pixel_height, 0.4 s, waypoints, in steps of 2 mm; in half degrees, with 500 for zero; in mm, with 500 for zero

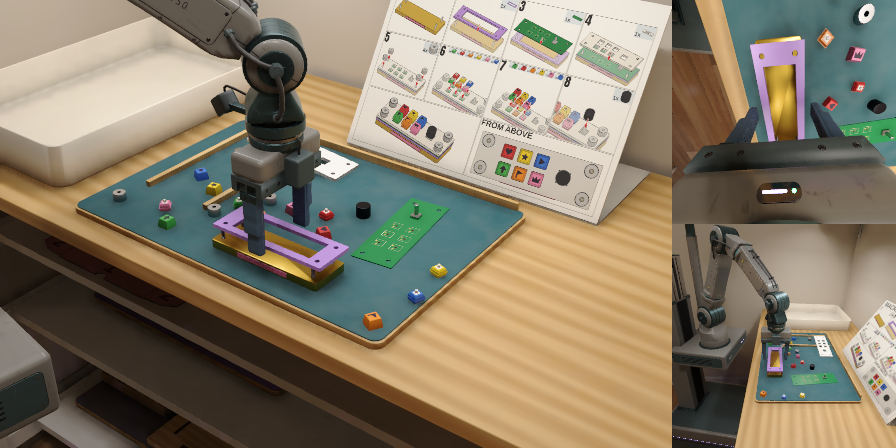R -72 591 969, 0 100 -1, 60 0 80, 74. Camera 1428, 0 52 86, 100 0 0

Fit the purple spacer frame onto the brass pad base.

R277227420500500500480
